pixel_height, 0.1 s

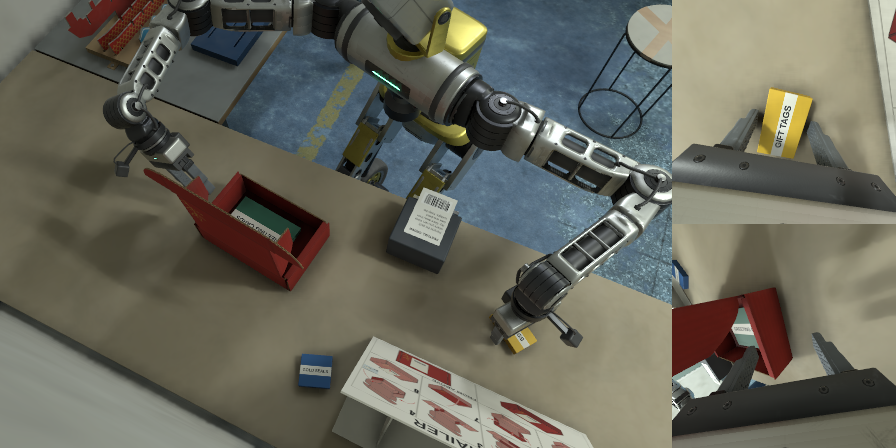R -305 915 534, 48 82 -31, -69 57 44, 76. L 338 976 239, 5 99 -9, -88 0 -47, 69. Base. Camera 990, -1 90 43, 100 1 0

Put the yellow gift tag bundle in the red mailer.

L512328013500500500470 B500500500
